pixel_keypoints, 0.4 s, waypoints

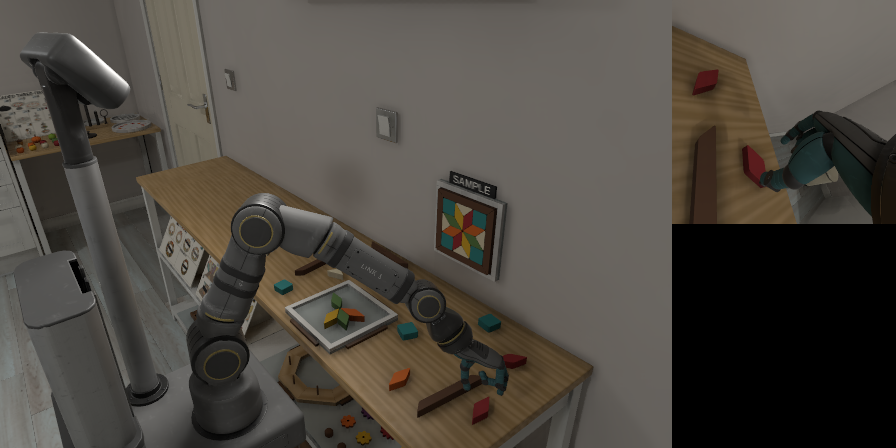R 275 304 926, 9 90 43, 95 6 -32, 30, tips 12 9 105, 13 68 106, 6 36 62. Base. Camera 764, -5 -90 -44

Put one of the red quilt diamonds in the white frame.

R647678510629750511660758509t500500500i500500500m500500500 B500500500
